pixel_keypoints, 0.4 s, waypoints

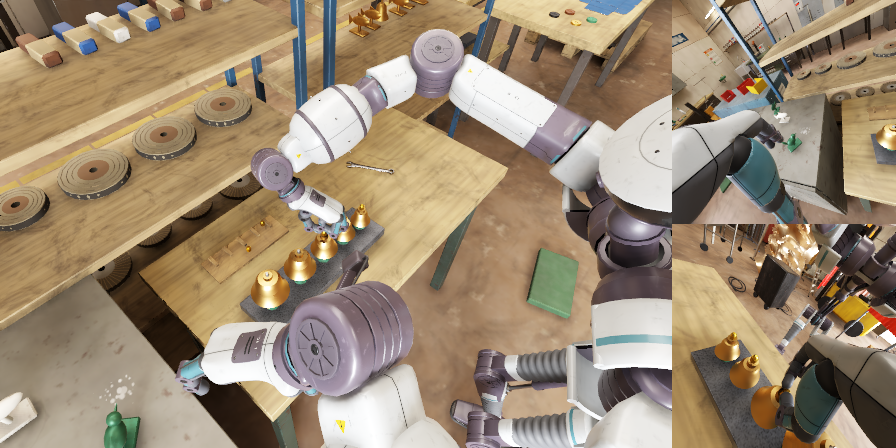R -30 25 1078, -2 63 77, 97 20 -14, 0, tips 23 43 133, 27 71 136, 9 56 79. L -105 207 545, -3 63 78, 99 9 -4, 119, tips 21 14 152, 30 -130 154, 6 -130 154. Base. Camera 992, 3 -64 -77

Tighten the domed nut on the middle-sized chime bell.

R488467500483511502492515499t504519490i504480487m500500500 L408676501 B500500500
